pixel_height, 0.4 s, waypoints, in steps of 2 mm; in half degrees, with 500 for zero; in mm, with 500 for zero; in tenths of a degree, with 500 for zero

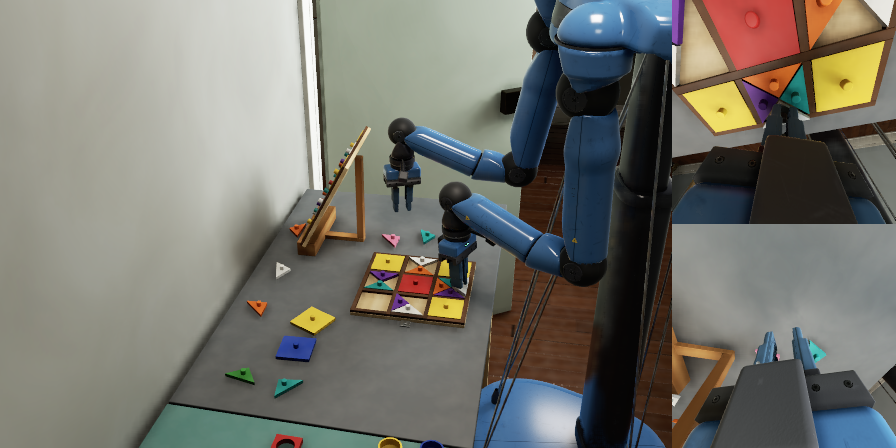R 142 994 1896, 0 100 0, 99 0 15, 25. L 253 1019 1543, 7 100 -2, 63 -3 77, 10. Base. Camera 1858, -2 48 88, 100 4 0

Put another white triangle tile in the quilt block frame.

R401205432500500500500 L457281418500500500490 B500500500
